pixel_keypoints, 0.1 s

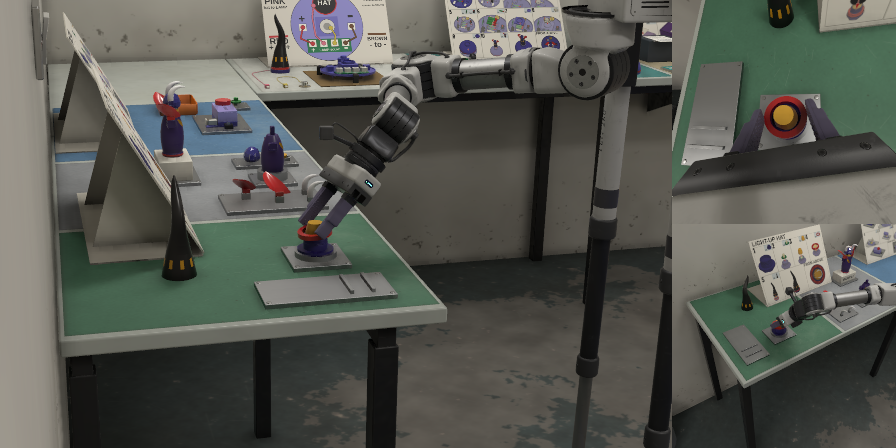R -35 3 1890, -61 79 -5, -44 -29 85, 58. Base. Camera 1455, 1 -95 -31

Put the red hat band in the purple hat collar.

R522420501488511503471494498
